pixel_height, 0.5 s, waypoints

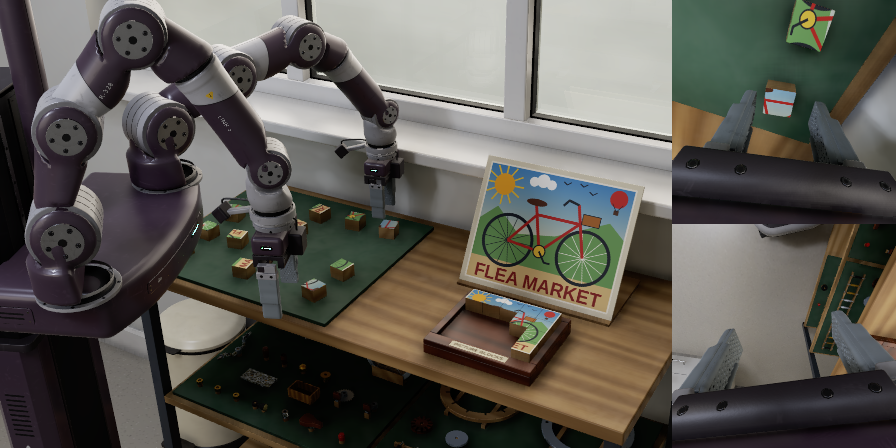R -135 831 1318, 0 100 -1, 21 0 98, 94. L 47 1007 1931, 0 100 -1, 37 1 93, 56. Base. Camera 1085, -3 48 88, 100 6 0

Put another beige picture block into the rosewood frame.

R284293251500500501500 L385206077500500501501 B502499500
